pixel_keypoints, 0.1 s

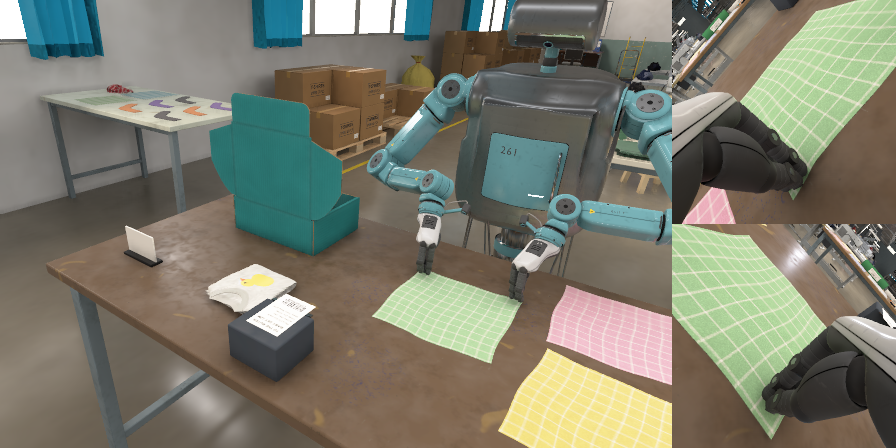R 229 115 1159, -7 94 32, -35 28 -89, 0, tips 14 45 124, 22 50 125, 4 48 125. L 424 166 1062, -11 93 34, 72 -16 68, 0, tips 14 -45 125, 23 -49 125, 4 -47 126. Base. Camera 1395, 3 -91 -42

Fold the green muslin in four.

R597494522592557521590561521t503515494i498488495m501495497 L693528523682594525678598521t502484493i496513494m501506497 B500500500
